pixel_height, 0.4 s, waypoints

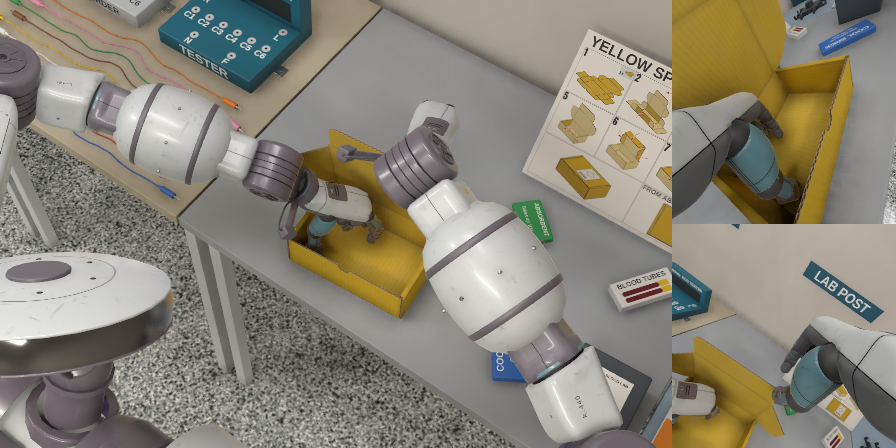R 135 1162 866, 4 98 21, 40 -20 89, 14, tips 21 34 153, 23 82 155, 8 54 93. L 16 1461 904, 1 100 -1, -97 1 -23, 53, tips 21 -7 153, 22 -107 155, 9 -54 93. Base. Camera 1483, 0 84 54, 100 0 0

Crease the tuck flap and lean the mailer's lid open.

R421156318499498495501t500500500i500501500m499500500 L344246000500500502501t501498501i500494500m500500499 B500500500
